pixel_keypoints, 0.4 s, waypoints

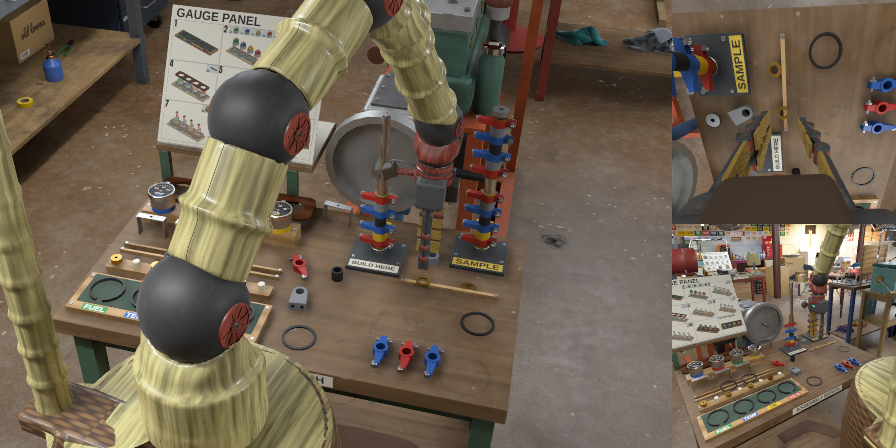R 171 51 1539, -1 81 59, -25 57 -79, 44. Camera 1806, 2 -81 -59

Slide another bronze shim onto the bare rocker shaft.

R591498523
